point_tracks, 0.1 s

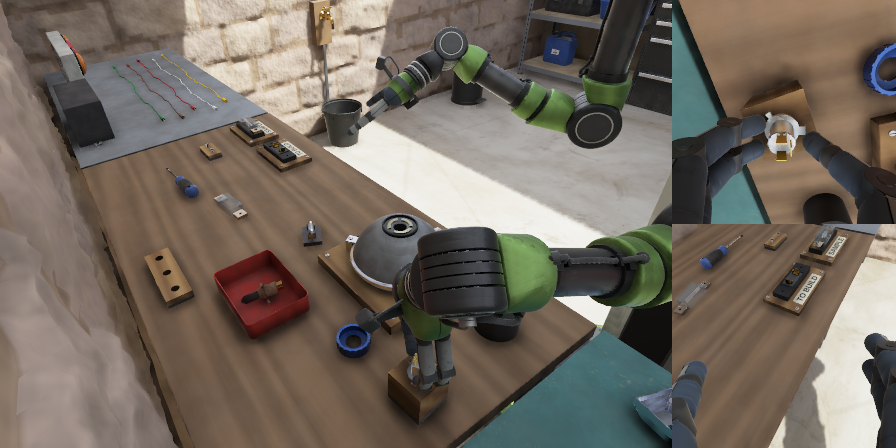R 68 -257 1056, -66 38 65, 39 -57 72, 126, tips 0 -75 146, 12 74 147, -12 74 147. L 112 184 591, 7 80 59, -24 -56 79, 31, tips 0 24 146, 12 -23 146, -12 -23 147. Camera 589, -7 -80 -59
0: (401.3, 87.1, 0.978)
1: (352.6, 128.7, 1.003)
2: (373.3, 104.6, 1.109)
3: (0.000, -0.075, 0.146)
4: (0.012, 0.074, 0.147)
5: (-0.012, 0.074, 0.147)
10: (423.1, 297.6, 0.520)
11: (411.5, 345.4, 0.611)
12: (426.3, 375.9, 0.571)
13: (0.000, 0.024, 0.146)
14: (0.012, -0.023, 0.146)
15: (-0.012, -0.023, 0.147)

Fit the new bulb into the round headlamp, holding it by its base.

10: (422.9, 297.8, 0.519)
11: (412.0, 347.0, 0.608)
12: (425.4, 374.6, 0.572)
13: (0.000, 0.020, 0.146)
14: (0.012, -0.019, 0.146)
15: (-0.012, -0.018, 0.147)
